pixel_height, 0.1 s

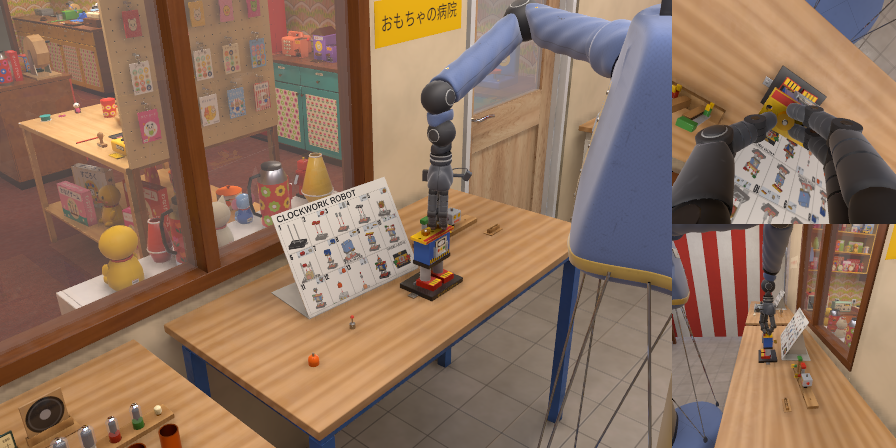R 258 802 1711, 0 100 0, -26 0 -97, 13, tips 0 -21 176, 15 13 177, -15 17 178. Base. Camera 1000, -2 42 91, 100 5 0

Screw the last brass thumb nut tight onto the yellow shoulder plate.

R438220198500547500488t500512495i500491497m500488495 B500500500
